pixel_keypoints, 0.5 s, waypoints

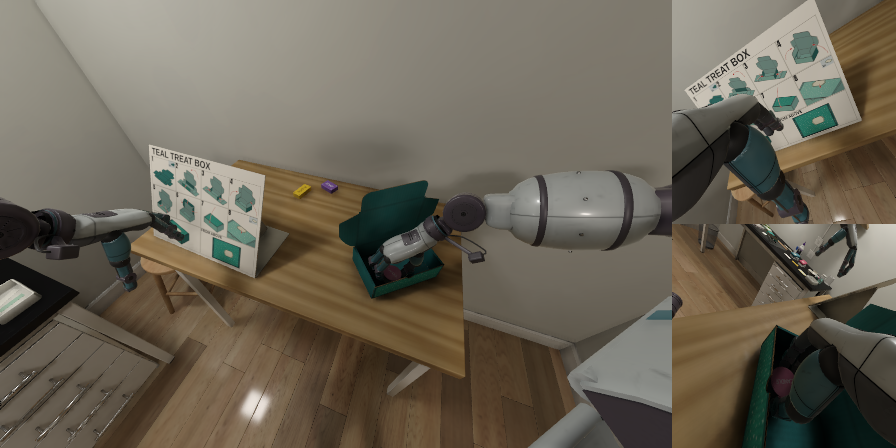R 158 138 638, -7 67 74, -99 1 -10, 45, tips 21 22 153, 29 89 155, 6 85 154. L -421 76 521, -1 70 71, -19 70 -69, 119, tips 21 14 152, 29 -128 154, 6 -131 154. Base. Head -24 46. Camera 584, 0 -69 -72

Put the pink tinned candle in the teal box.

R566533500567570501541571499t500494500i500507500m500506500 Lt500500500i500498500m500500500
